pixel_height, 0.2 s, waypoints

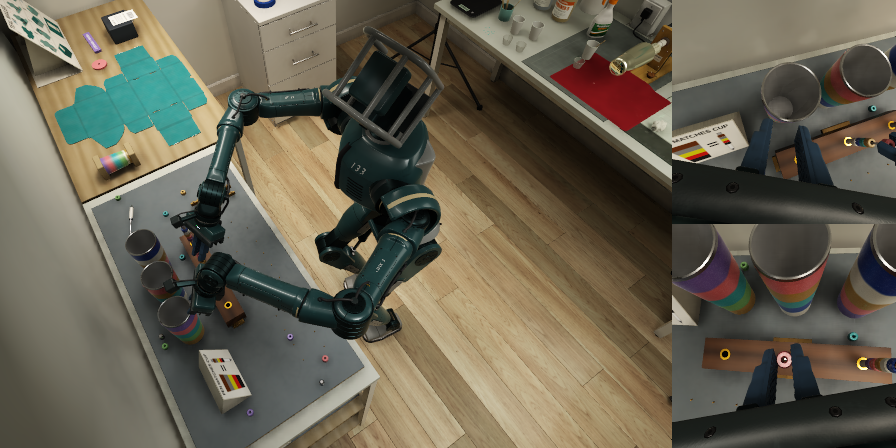R -394 1112 609, -33 87 -37, -75 0 66, 17. L -364 1053 434, -50 87 -2, -7 -1 100, 26. Base. Camera 1287, -1 84 54, 100 1 0

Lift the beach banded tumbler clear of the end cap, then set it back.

R199254166500500500483 L192303234
